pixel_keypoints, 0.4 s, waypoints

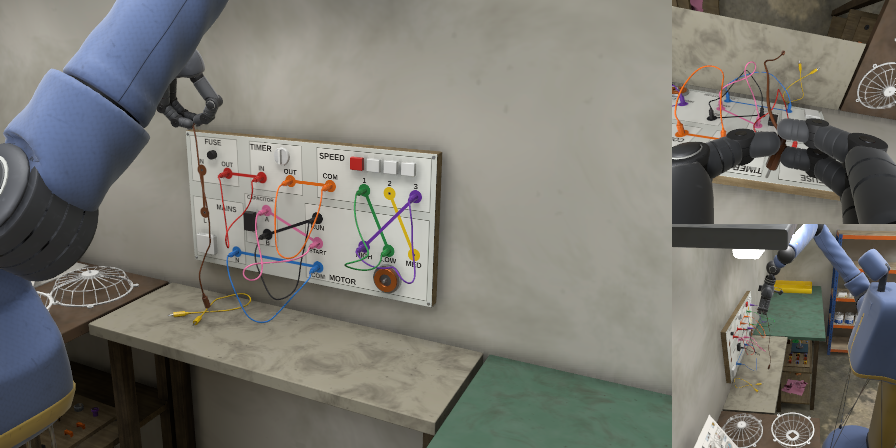R -304 -213 1446, 13 85 50, -92 -8 38, 0, tips 0 -15 158, 15 3 161, -15 7 160. Base. Camera 1526, -1 -96 -29

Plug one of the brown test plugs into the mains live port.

R344270500362352500354352500t500523483i500481485m500478486
